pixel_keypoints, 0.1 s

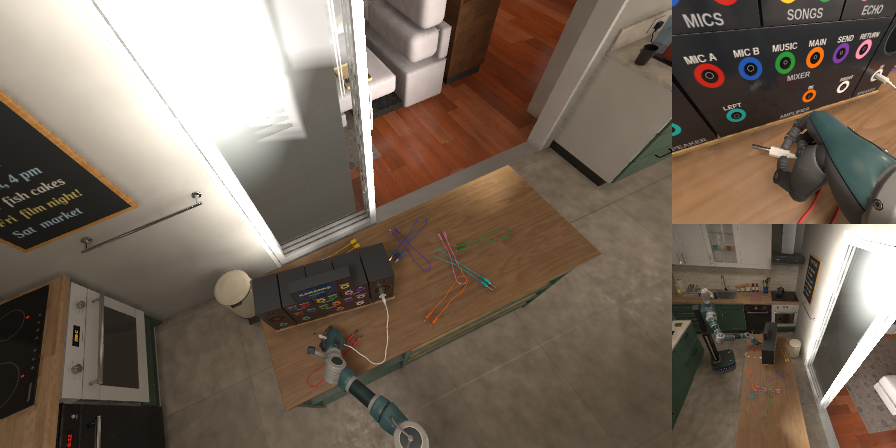R -51 475 1284, -41 28 87, 43 -78 46, 2, tips 17 34 106, 19 57 108, 7 45 62, -10 43 56, -22 42 51. Base. Camera 2213, -14 -52 -84

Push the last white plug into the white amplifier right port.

R506668495494665500495661495t501507497i501492496m500499501r500500500l500500500 B500500500
